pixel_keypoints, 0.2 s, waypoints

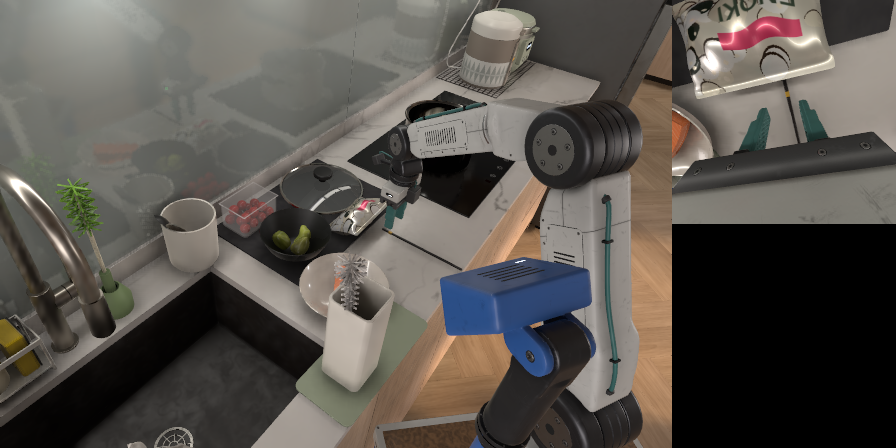R 147 -14 1176, -8 75 65, 59 -49 64, 42. Camera 808, 8 -75 -65

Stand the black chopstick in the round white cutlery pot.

R564437507552500510561487503
